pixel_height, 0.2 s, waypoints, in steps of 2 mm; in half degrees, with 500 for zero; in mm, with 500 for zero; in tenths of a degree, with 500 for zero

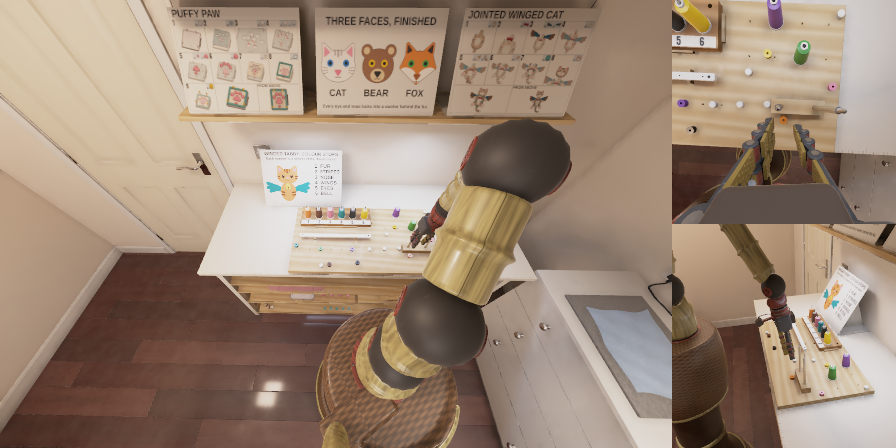R 345 787 507, -2 99 17, 100 1 7, 31. Base. Camera 1812, 0 80 61, 100 0 0

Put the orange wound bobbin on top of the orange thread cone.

R413250477498501499500 B500500500
